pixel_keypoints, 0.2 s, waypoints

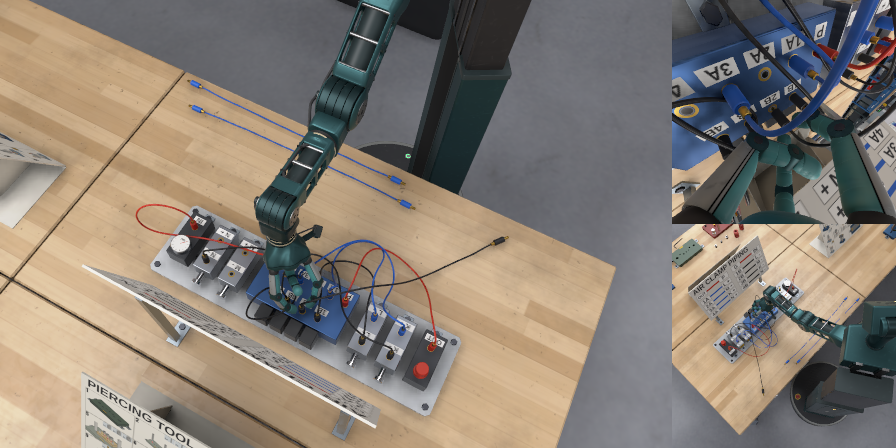R -75 160 1193, 21 90 37, 27 31 -91, 30, tips 0 30 107, 17 10 152, -17 10 152. Base. Camera 1233, 2 -44 -90

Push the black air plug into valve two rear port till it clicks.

R449537501461609495464620506t500500500i489494498m510494498 B500500499
